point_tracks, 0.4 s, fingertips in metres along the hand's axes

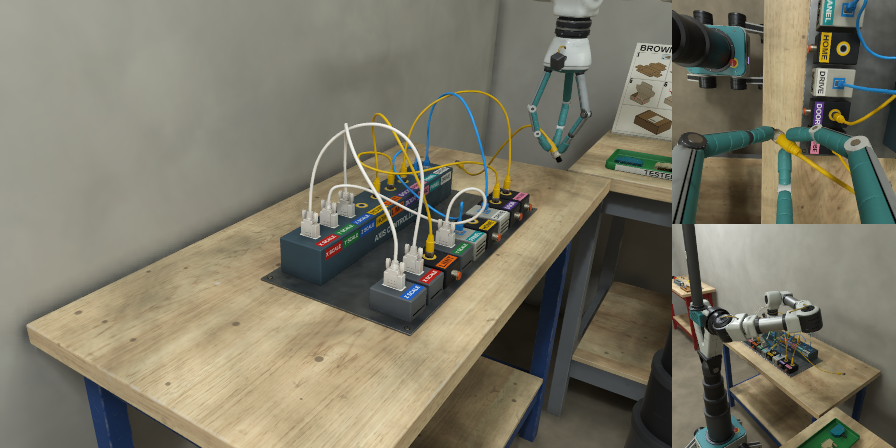R 424 -155 1175, 0 91 42, -47 -38 80, 17, tips 0 -19 200, 10 3 201, -12 8 202. Base. Camera 532, 0 -91 -41
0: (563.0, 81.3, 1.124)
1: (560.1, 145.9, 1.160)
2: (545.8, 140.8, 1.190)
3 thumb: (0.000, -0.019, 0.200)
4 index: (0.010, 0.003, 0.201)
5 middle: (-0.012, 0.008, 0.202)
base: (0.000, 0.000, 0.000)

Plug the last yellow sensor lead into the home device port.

0: (548.4, 102.6, 1.060)
1: (529.3, 160.5, 1.135)
2: (524.0, 153.4, 1.150)
4 index: (0.000, 0.003, 0.198)
5 middle: (-0.002, 0.006, 0.199)
